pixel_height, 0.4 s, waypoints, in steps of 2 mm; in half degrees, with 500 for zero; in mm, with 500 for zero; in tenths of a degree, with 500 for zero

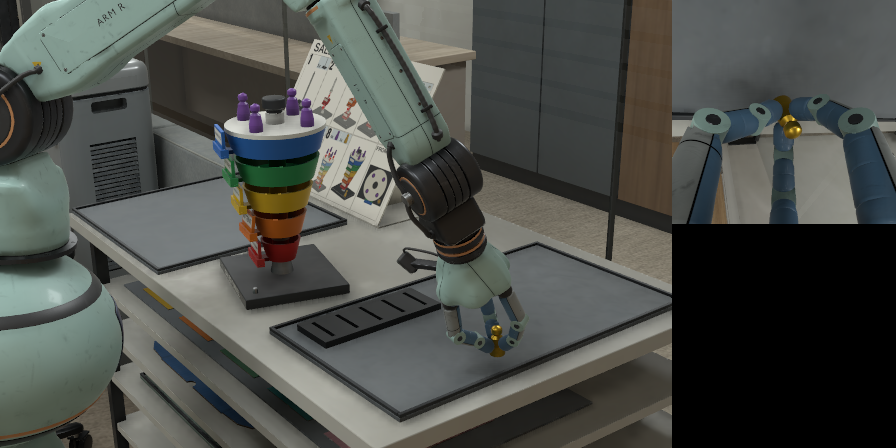R 183 566 1108, 31 92 25, 85 -38 36, 9, tips 0 -10 145, 12 7 145, -12 7 145. Base. Camera 1389, -1 34 94, 100 3 0

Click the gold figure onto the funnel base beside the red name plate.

R441300429492471501513t500522485i468482473m532483474 B500500500
